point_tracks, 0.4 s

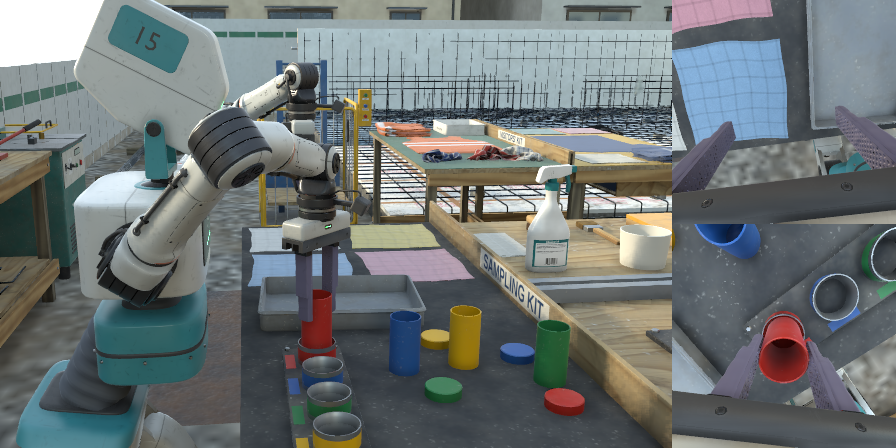R -32 148 1256, 0 97 24, -62 19 -76, 53. L -77 -75 1652, 0 97 24, 12 24 -96, 128. Base. Camera 558, 0 -97 -24
0: (316.3, 241.3, 1.227)
1: (329.4, 301.9, 1.284)
2: (302.9, 313.4, 1.228)
10: (301.0, 138.1, 1.623)
11: (304.0, 196.9, 1.581)
12: (299.2, 184.2, 1.724)
base: (0.000, 0.000, 0.000)

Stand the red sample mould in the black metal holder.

0: (316.5, 247.2, 1.229)
1: (329.0, 307.7, 1.285)
2: (303.6, 318.9, 1.232)
